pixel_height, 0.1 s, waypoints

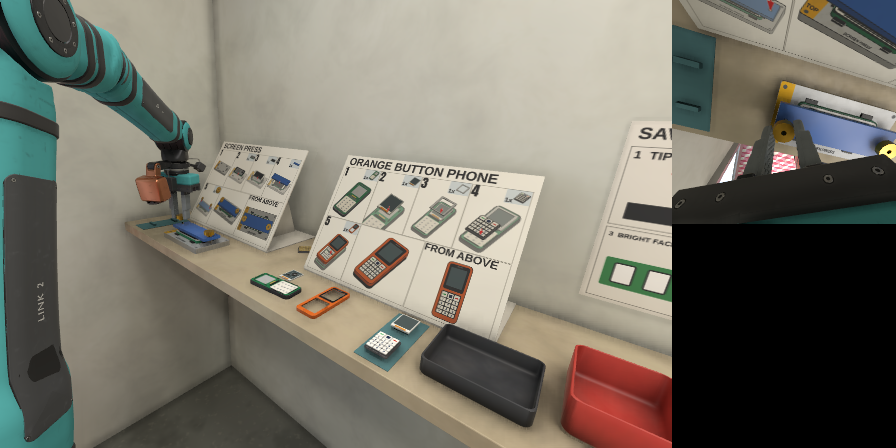R -443 256 882, 0 100 0, 98 0 -19, 25. Camera 319, 2 28 96, 100 -5 0

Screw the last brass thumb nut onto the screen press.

R181215058500500500475
